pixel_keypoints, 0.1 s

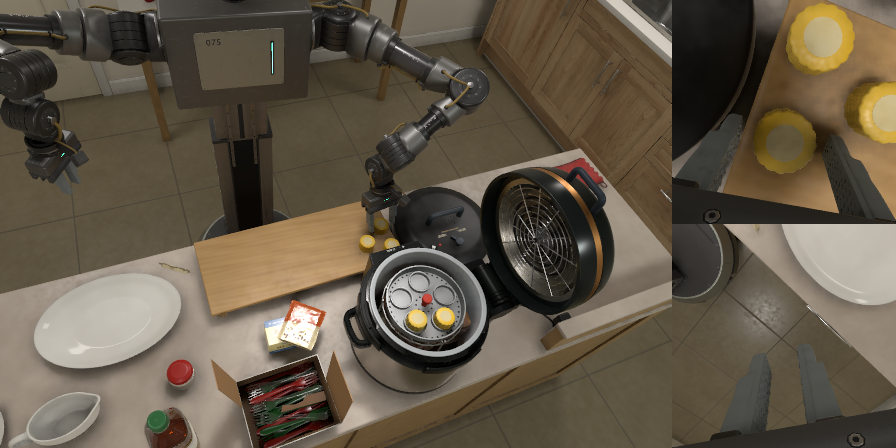R -598 -90 1076, -10 56 82, -23 79 -57, 22. L 136 -2 1432, 5 76 65, -88 34 -33, 64. Base. Camera 1245, 10 -56 -82

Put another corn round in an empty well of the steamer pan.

R215384500241428500230449500 L545450500535503503553492498 B500500500
